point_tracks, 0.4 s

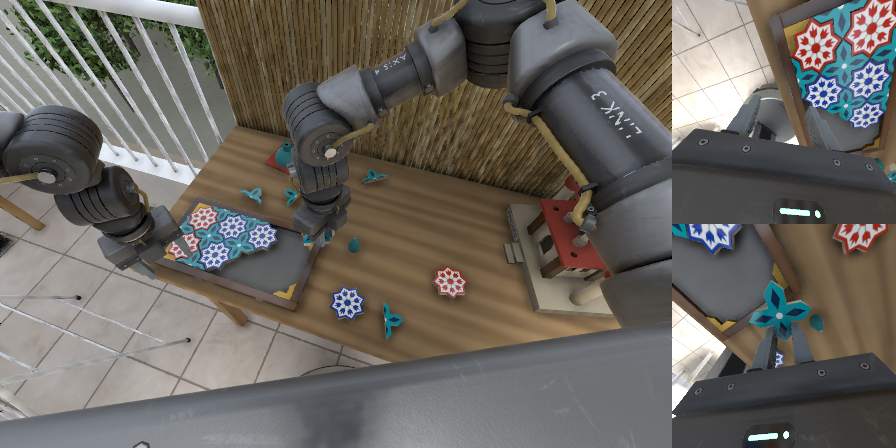R -23 25 634, 1 54 84, 63 -66 42, 21. L -328 74 595, -1 54 84, 76 -54 35, 63. Base. Head -8 57. Camera 645, 0 -54 -84
0: (321.3, 199.9, 0.533)
1: (317.5, 241.4, 0.625)
2: (330.1, 228.2, 0.642)
10: (134.2, 228.4, 0.494)
11: (187.8, 248.6, 0.609)
12: (147.1, 273.3, 0.580)
base: (0.000, 0.000, 0.000)
head: (-0.135, 1.002)

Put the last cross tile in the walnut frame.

0: (285.6, 210.8, 0.542)
1: (289.7, 249.2, 0.635)
2: (297.3, 237.4, 0.651)
10: (133.2, 246.4, 0.486)
11: (189.7, 272.8, 0.590)
12: (145.1, 278.8, 0.583)
